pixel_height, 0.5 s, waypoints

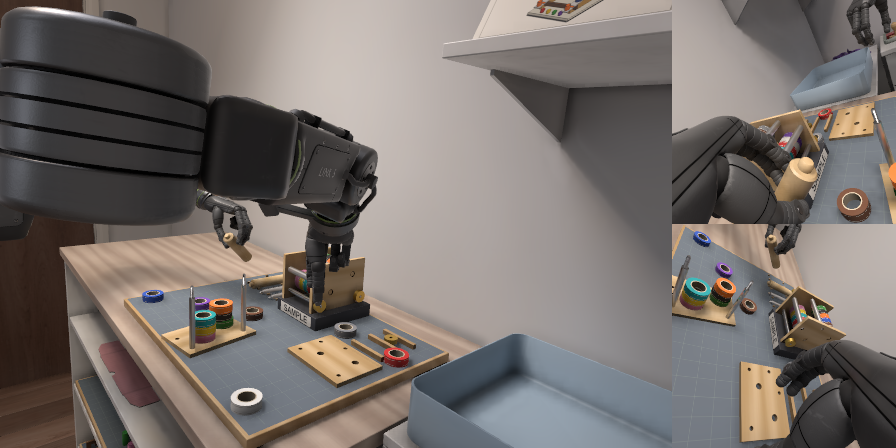R -15 211 592, 0 100 0, -8 0 100, 53, tips 12 6 105, 20 72 105, 6 72 105, -8 34 55, -18 33 50. L -209 239 941, 25 90 -35, -93 32 18, 18, tips 13 -23 104, 20 -54 105, 6 -54 106, -9 -35 47, -18 -36 43. Base. Camera 401, 1 20 98, 100 -6 0

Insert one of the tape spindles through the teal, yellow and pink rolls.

R316287191500500500501t500499500i500500500m500500500r500500500l500500500 L222249162458471505485t500488497i499505498m500506498r500500500l500500500
